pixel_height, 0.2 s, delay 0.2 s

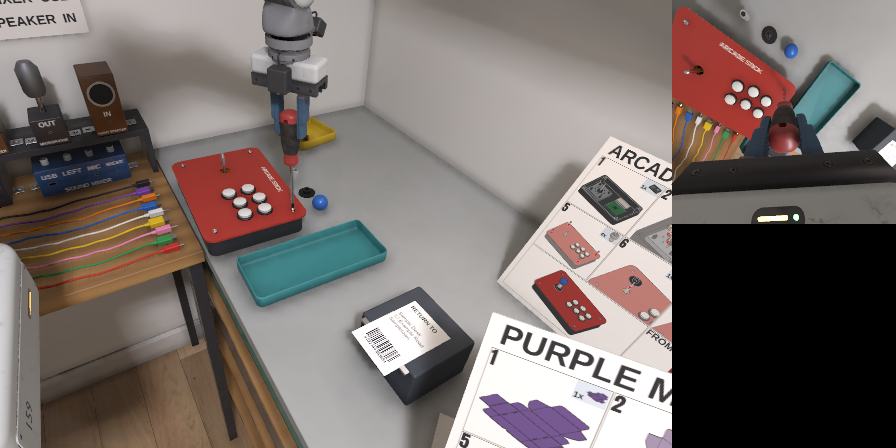R -59 330 653, 0 100 1, 93 0 -36, 31. Base. Camera 554, 4 63 77, 100 -6 0

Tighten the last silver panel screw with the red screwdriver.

R289124231500451500491 B500500500
